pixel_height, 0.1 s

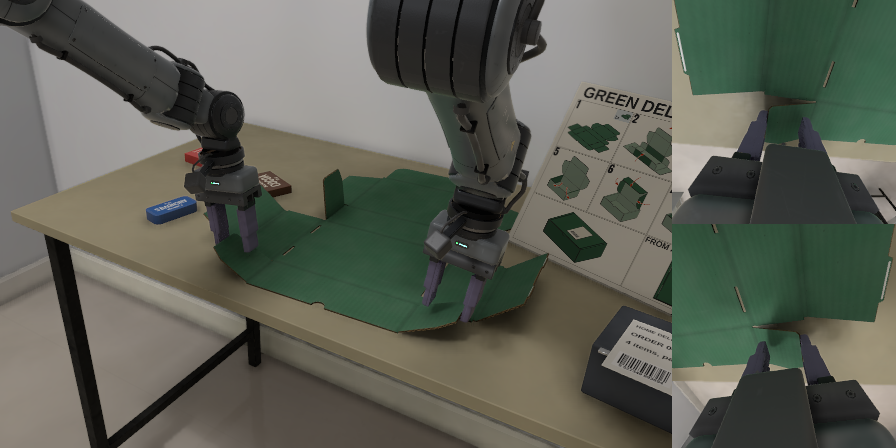R 166 481 716, -12 99 6, 87 13 -47, 45. L -153 482 886, 11 99 -6, 88 -13 -47, 46. Base. Camera 522, 1 45 89, 100 -2 0

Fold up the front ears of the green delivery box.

R434282065500500501499 L247229065500500499499 B500500500
